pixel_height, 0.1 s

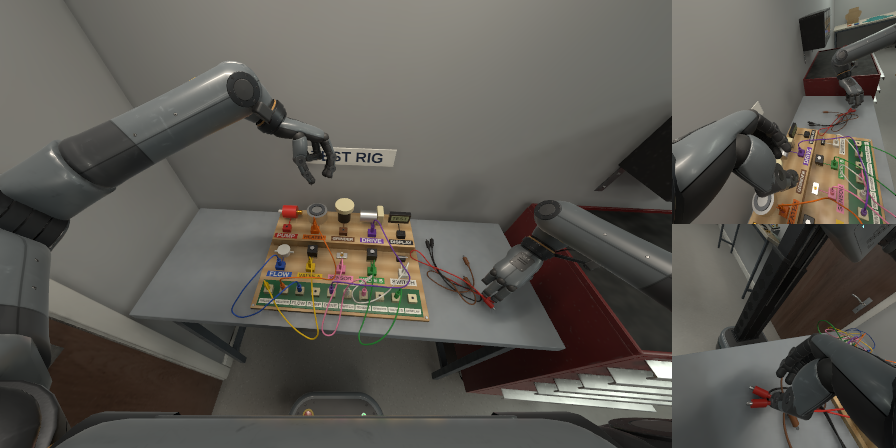R 434 573 262, 0 100 0, -85 0 -52, 22, tips 16 28 123, 25 66 124, 6 66 125, -13 40 67. L -39 309 423, 20 94 -28, -81 0 -59, 27, tips 17 -25 124, 25 -68 125, 6 -69 124, -13 -40 66. Base. Head 0 49. Camera 642, 0 75 66, 100 0 0

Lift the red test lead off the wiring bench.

R494299047500488500501t500500500i500500500m500500500r500500500 L318174333500500500499t500500500i500499500m500500500r500500500
